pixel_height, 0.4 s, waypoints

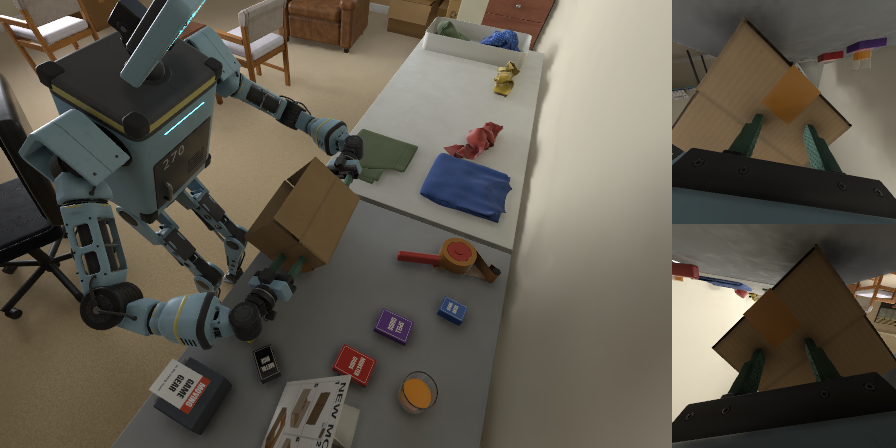R -101 770 493, 42 11 90, -86 37 36, 56. L 16 766 762, -34 9 -93, 86 -36 -35, 57. Base. Camera 905, 2 78 63, 100 -3 0

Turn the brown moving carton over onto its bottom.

R293260123514500533501 L333193127513500533500 B500500500
